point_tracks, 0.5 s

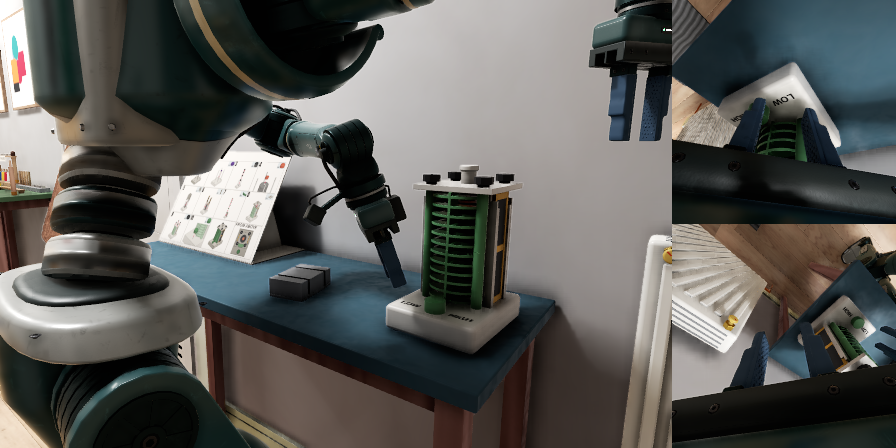R 356 -111 506, 0 98 18, -97 5 -25, 35. L 90 76 655, 35 92 19, -6 -18 98, 40. Base. Camera 285, 0 -98 -18
0: (647.8, 22.2, 0.485)
1: (652.8, 130.1, 0.513)
2: (615.9, 129.7, 0.499)
10: (366.8, 200.2, 0.632)
11: (389.5, 267.0, 0.684)
12: (397.3, 278.4, 0.625)
base: (0.000, 0.000, 0.000)

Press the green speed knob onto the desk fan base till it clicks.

0: (647.5, 22.0, 0.485)
1: (652.6, 129.9, 0.513)
2: (615.7, 129.5, 0.500)
10: (323.7, 173.9, 0.705)
11: (347.0, 236.2, 0.757)
12: (350.4, 243.9, 0.698)
